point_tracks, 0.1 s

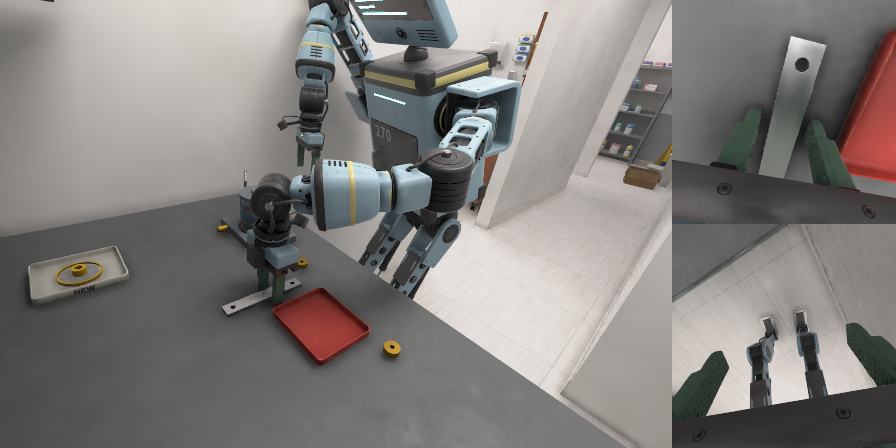R -93 -177 1067, -12 88 46, -42 -46 78, 110. L -135 136 683, -12 88 45, 66 41 -63, 42. Base. Camera 461, 12 -88 -46
0: (308.8, 129.8, 1.012)
1: (313.4, 174.7, 1.016)
2: (299.0, 161.2, 1.117)
10: (271.0, 238.7, 0.629)
11: (277.6, 297.5, 0.664)
12: (261.3, 281.3, 0.703)
base: (0.000, 0.000, 0.000)

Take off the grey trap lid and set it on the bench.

0: (308.9, 129.8, 1.012)
1: (313.4, 174.7, 1.016)
2: (299.0, 161.2, 1.117)
10: (271.0, 237.8, 0.628)
11: (279.0, 298.1, 0.660)
12: (260.1, 279.3, 0.705)
